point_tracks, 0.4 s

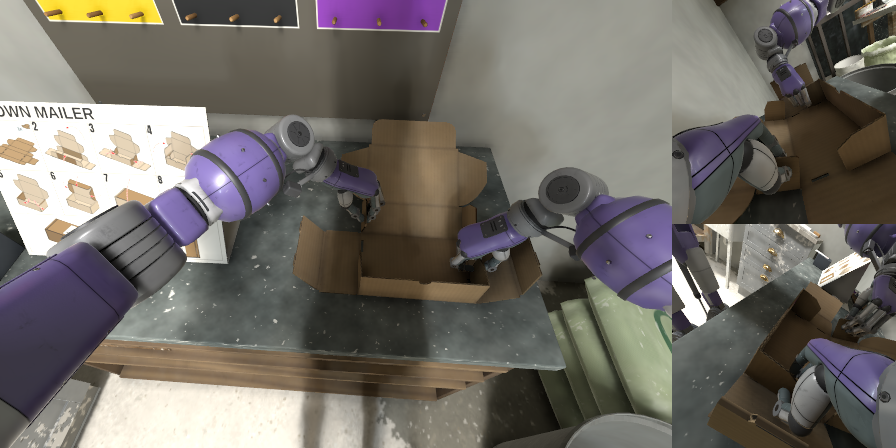R 271 92 603, 13 64 76, -99 2 15, 0, tips 20 39 105, 19 54 106, 6 45 63, -10 43 55. L 56 -14 628, 17 65 74, -99 13 11, 0, tips 15 -45 121, 18 -56 124, 4 -57 124, -13 -59 122. Base. Head -2 54. Camera 558, 0 -58 -81
0: (486.2, 232.1, 0.512)
1: (476.5, 269.2, 0.602)
2: (465.9, 269.1, 0.605)
3: (0.020, 0.039, 0.105)
4: (0.019, 0.054, 0.106)
5: (0.006, 0.045, 0.063)
6: (-0.010, 0.043, 0.055)
10: (355.1, 171.3, 0.540)
11: (357.2, 217.0, 0.630)
12: (366.8, 215.7, 0.627)
13: (0.015, -0.045, 0.121)
14: (0.018, -0.056, 0.124)
15: (0.004, -0.057, 0.124)
16: (-0.013, -0.059, 0.122)
base: (0.000, 0.000, 0.000)
head: (-0.029, 0.947)

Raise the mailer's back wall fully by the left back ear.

0: (485.2, 234.0, 0.514)
1: (476.1, 270.3, 0.604)
2: (465.5, 270.3, 0.607)
3: (0.018, 0.057, 0.093)
4: (0.023, 0.036, 0.092)
10: (353.3, 197.0, 0.516)
11: (356.4, 225.4, 0.626)
12: (366.1, 224.3, 0.622)
13: (0.020, -0.072, 0.105)
14: (0.020, -0.037, 0.115)
15: (0.004, -0.049, 0.120)
16: (-0.012, -0.052, 0.120)
